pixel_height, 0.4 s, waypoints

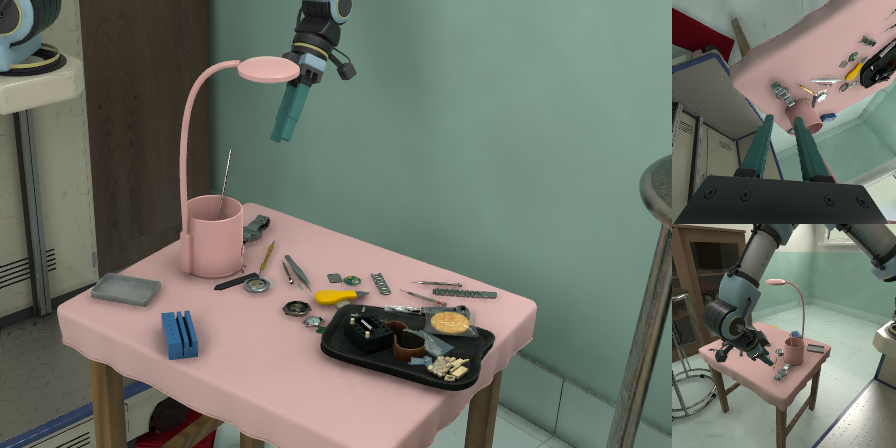R -65 675 1658, -28 79 -55, 43 -40 -81, 30. Camera 825, 2 45 89, 100 -4 0

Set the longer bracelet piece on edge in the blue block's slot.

R295142130515522458500
